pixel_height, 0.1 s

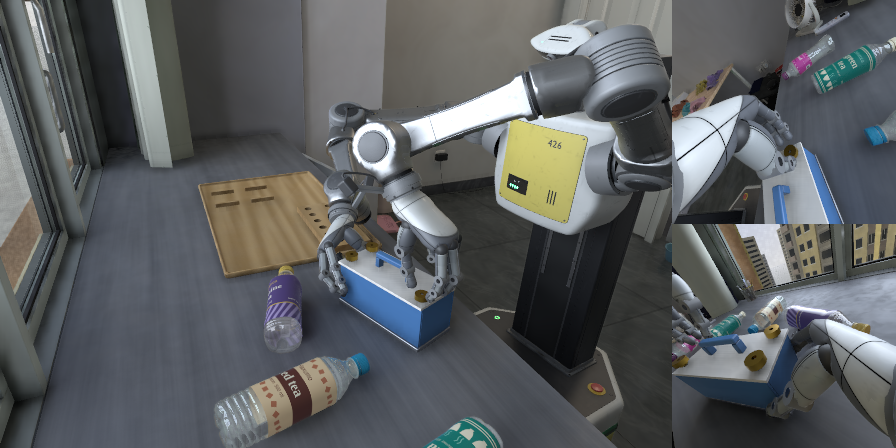R 49 482 755, 53 58 -62, -76 0 -65, 85, tips 10 0 134, 26 105 137, 8 98 136, -11 46 60. L 139 402 608, -1 100 0, -74 -1 68, 25, tips 15 -30 134, 26 -72 136, 7 -71 135, -11 -43 71. Base. Camera 521, 0 43 90, 100 0 0

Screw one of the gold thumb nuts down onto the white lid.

R359277040500500500485t493531499i499494501m499480497r500500500 L421288112500479499499t500500500i500500500m500500500r500500499 B500500500
